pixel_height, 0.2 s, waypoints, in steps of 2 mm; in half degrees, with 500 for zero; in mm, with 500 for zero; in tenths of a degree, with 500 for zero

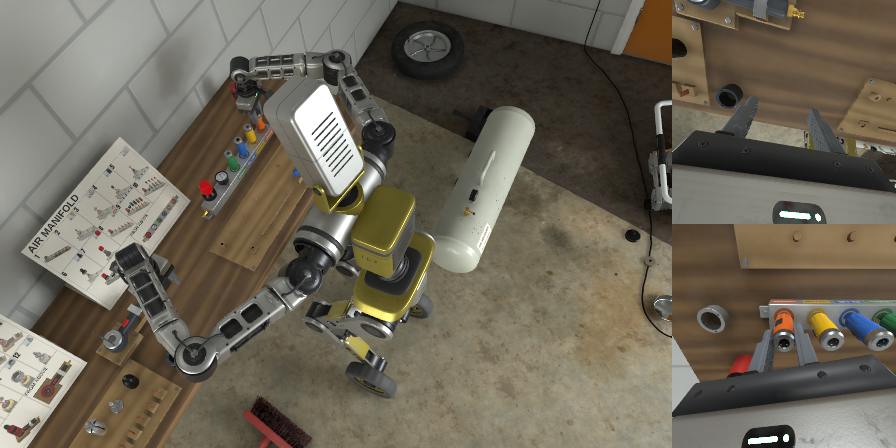R -420 1331 1200, 0 100 0, -25 0 -97, 27. L -606 1277 558, 0 100 0, 46 0 89, 70. Base. Camera 2234, -10 86 50, 99 12 0

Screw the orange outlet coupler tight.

R256115452500559500473 L166292479 B500500500
